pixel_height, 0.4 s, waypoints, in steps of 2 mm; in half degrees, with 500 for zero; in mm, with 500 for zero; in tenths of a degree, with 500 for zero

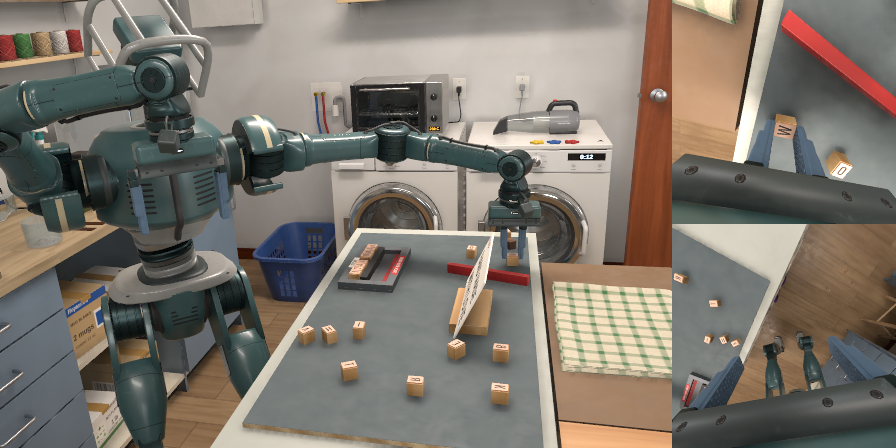R -248 282 883, 0 100 0, -91 0 -43, 110. L 372 558 1324, 0 100 1, -98 0 19, 25. Base. Camera 1456, -2 33 94, 100 7 0

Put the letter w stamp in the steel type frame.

L510240464500498500494 B500500500
